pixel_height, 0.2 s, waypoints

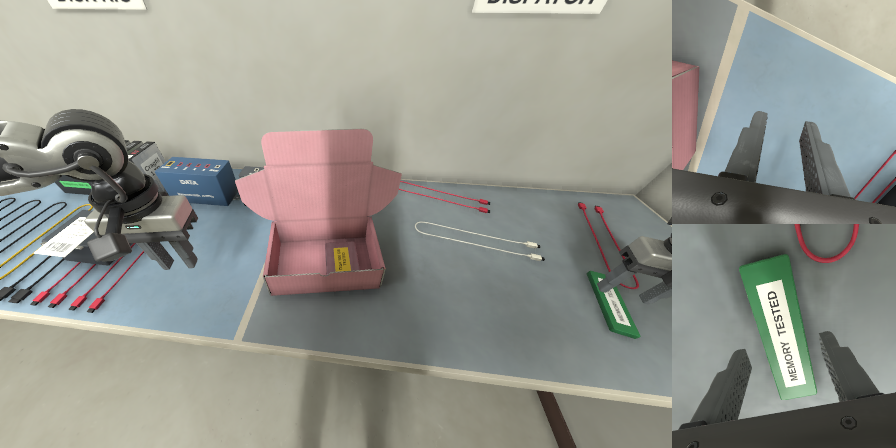R 585 435 246, 0 100 0, 93 0 -37, 60. L -268 331 245, 0 100 1, -100 0 -8, 30. Base. Head 0 45. Camera 482, 0 71 71, 100 0 0

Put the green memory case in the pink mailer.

R617296025500499500494 L177260150
